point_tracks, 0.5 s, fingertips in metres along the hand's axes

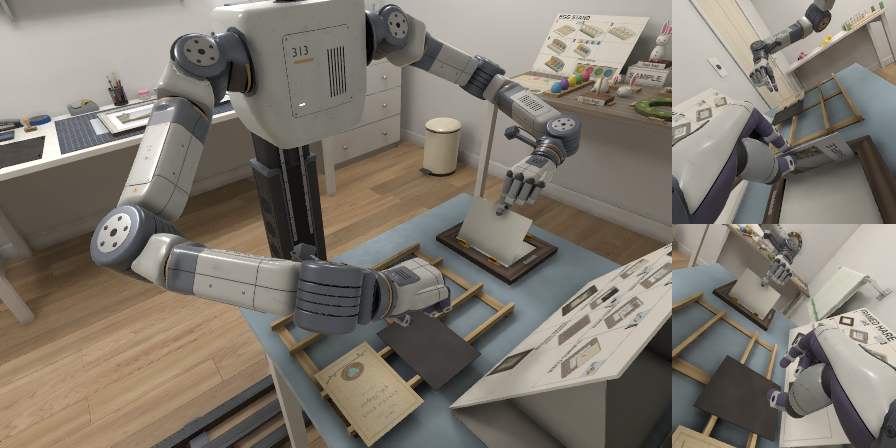R 127 130 580, 34 64 69, 74 -64 22, 18, tips 15 24 125, 16 71 125, 6 43 74, -10 40 66, -21 39 60. L 361 -30 826, -36 89 26, 62 2 78, 0, tips 15 -37 124, 17 -50 125, 7 -45 62, -10 -43 56, -22 -42 51. Base. Camera 571, -7 -82 -57
0: (400.5, 263.3, 0.497)
1: (409.5, 316.5, 0.575)
2: (426.8, 299.2, 0.584)
3 thumb: (0.015, 0.024, 0.125)
4 index: (0.016, 0.071, 0.125)
5 middle: (0.006, 0.043, 0.074)
6 ring: (-0.010, 0.040, 0.066)
7 little: (-0.021, 0.039, 0.060)
10: (528.2, 157.6, 0.794)
11: (502.1, 209.6, 0.833)
12: (499.6, 209.1, 0.818)
13 thumb: (0.015, -0.037, 0.124)
14 index: (0.017, -0.050, 0.125)
15 middle: (0.007, -0.045, 0.062)
16 ring: (-0.010, -0.043, 0.056)
17 little: (-0.022, -0.042, 0.051)
base: (0.000, 0.000, 0.000)

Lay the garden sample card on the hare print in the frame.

0: (400.5, 263.1, 0.498)
1: (409.5, 316.3, 0.576)
2: (426.8, 299.1, 0.584)
4 index: (0.015, 0.071, 0.125)
7 little: (-0.021, 0.039, 0.059)
10: (531.4, 167.5, 0.820)
11: (507.2, 217.6, 0.868)
12: (502.2, 217.0, 0.835)
13 thumb: (0.015, -0.022, 0.124)
14 index: (0.015, -0.072, 0.125)
15 middle: (0.007, -0.044, 0.068)
16 ring: (-0.010, -0.041, 0.061)
17 little: (-0.021, -0.039, 0.056)
